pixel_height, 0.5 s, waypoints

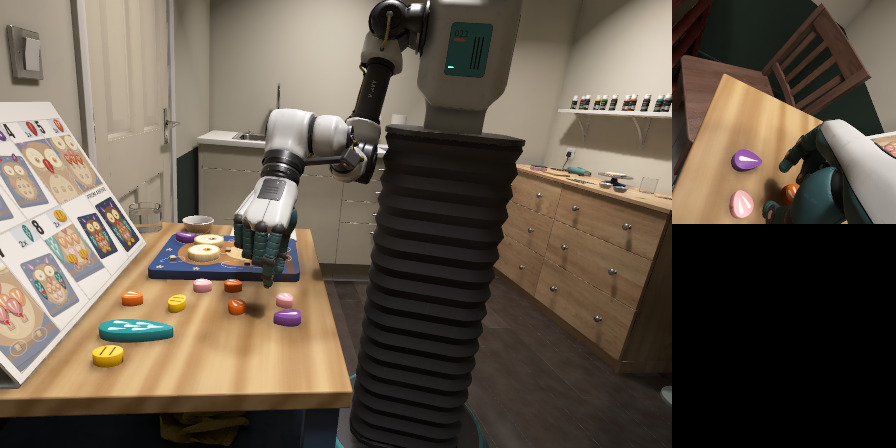R -70 243 546, 0 100 0, -16 0 -99, 20, tips 15 22 124, 15 71 126, 7 43 74, -10 40 66, -22 40 59. Base. Camera 305, 3 28 96, 100 -9 0

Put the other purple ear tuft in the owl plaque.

R291291049500492500499t500499500i500500500m500500500l500500499 B500500500
